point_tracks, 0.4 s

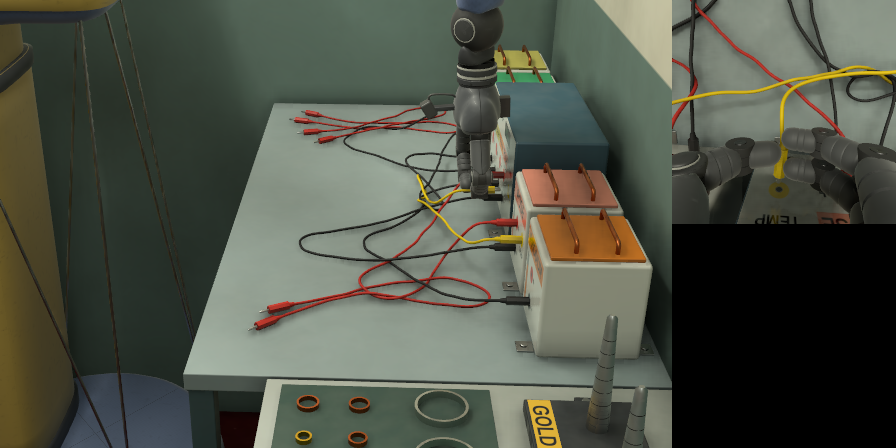R 221 -52 1532, 6 91 42, 2 -42 91, 0, tips 0 -14 158, 15 7 160, -15 10 160. Base. Camera 682, 0 -90 -43
0: (475.9, 117.5, 1.482)
1: (476.4, 192.7, 1.523)
2: (475.0, 187.6, 1.542)
3: (0.000, -0.014, 0.158)
4: (0.015, 0.007, 0.160)
5: (-0.015, 0.010, 0.160)
base: (0.000, 0.000, 0.000)

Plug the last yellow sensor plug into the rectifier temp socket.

0: (482.2, 118.7, 1.483)
1: (482.6, 193.6, 1.525)
2: (481.0, 188.5, 1.543)
3: (0.000, 0.002, 0.148)
4: (0.015, -0.006, 0.152)
5: (-0.015, -0.004, 0.152)
